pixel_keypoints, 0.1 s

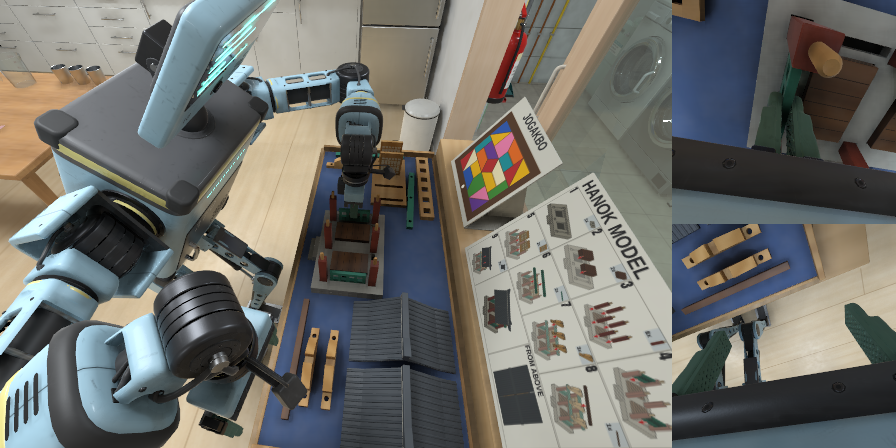R -118 223 437, 1 64 77, -28 74 -62, 110. L 51 -34 861, 2 65 76, -12 75 -65, 7. Base. Camera 1506, -1 -65 -76

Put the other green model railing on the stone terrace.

R394691500 L518430496517483499517475493 B500500500
